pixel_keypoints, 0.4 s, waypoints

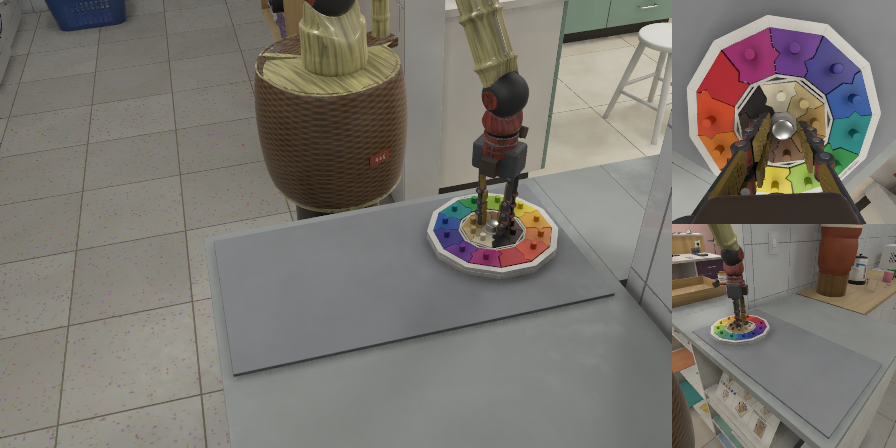R 318 -11 1421, 6 80 60, -80 -33 51, 34. Base. Camera 922, -6 -79 -60

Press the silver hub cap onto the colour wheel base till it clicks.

R661396487677483481636462494 B501500500
